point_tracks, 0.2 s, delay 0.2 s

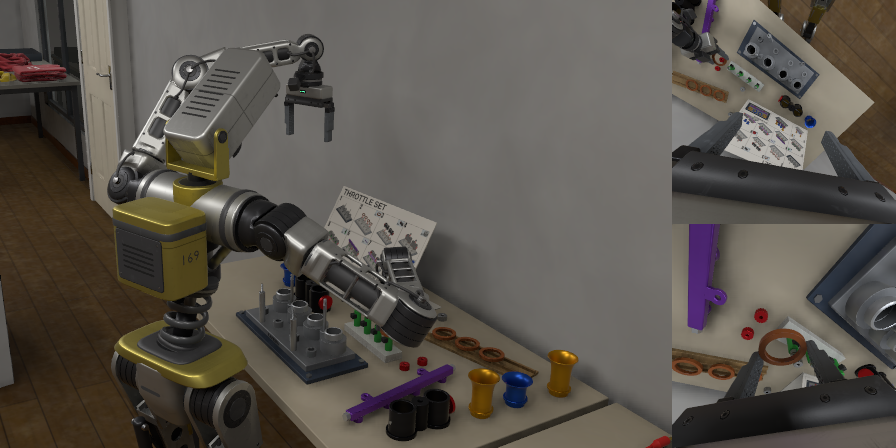R 138 245 1832, 2 78 62, -99 -8 14, 60. L -68 -225 1903, -2 95 33, -80 -21 56, 110. Base. Camera 931, 2 -95 -33
0: (394.0, 288.8, 1.758)
1: (409.5, 327.1, 1.827)
2: (376.0, 323.7, 1.838)
10: (308.2, 83.8, 1.864)
11: (287.6, 128.6, 1.939)
12: (328.6, 136.2, 1.867)
base: (0.000, 0.000, 0.000)

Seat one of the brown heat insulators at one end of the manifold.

0: (358.0, 281.9, 1.769)
1: (366.0, 317.5, 1.850)
2: (337.5, 319.5, 1.835)
10: (308.2, 83.9, 1.864)
11: (287.6, 128.6, 1.939)
12: (328.6, 136.2, 1.867)
